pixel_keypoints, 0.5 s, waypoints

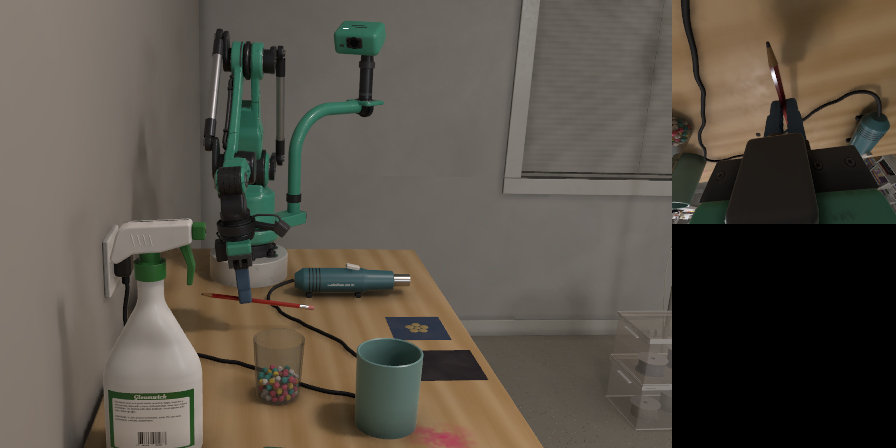R -140 106 1156, 7 94 34, -13 -33 94, 5. Camera 489, 4 -96 -27

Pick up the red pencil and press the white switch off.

R477442534458553527451545520
